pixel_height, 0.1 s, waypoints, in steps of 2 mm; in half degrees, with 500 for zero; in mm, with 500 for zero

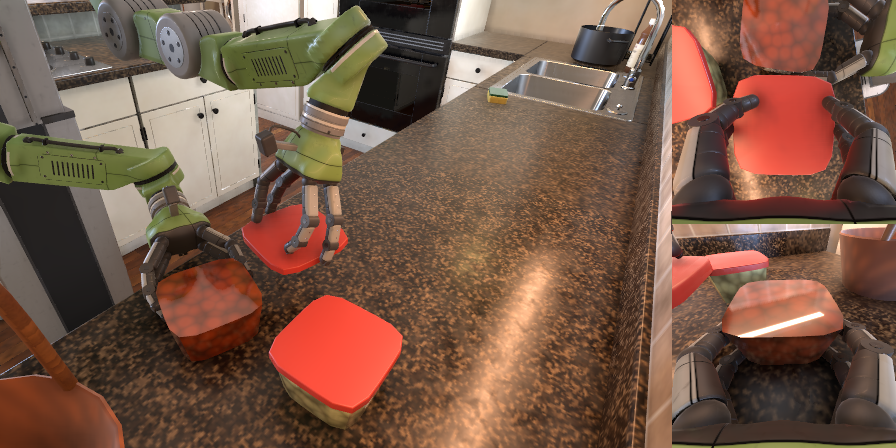R -169 416 404, 50 31 -81, -85 0 -53, 108, tips 18 -63 148, 18 61 147, -18 53 147, -18 -55 147. L -52 337 453, -29 93 -23, -64 -1 77, 69, tips 18 50 147, 18 -36 147, -18 -69 146, -18 70 146. Camera 1354, 3 58 82, 100 -5 0

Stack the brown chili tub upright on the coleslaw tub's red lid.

R202290470500500499485t500529502i500453497m500460496r500543496 L273238511499504500501t500500500i500500500m500512503r500488503
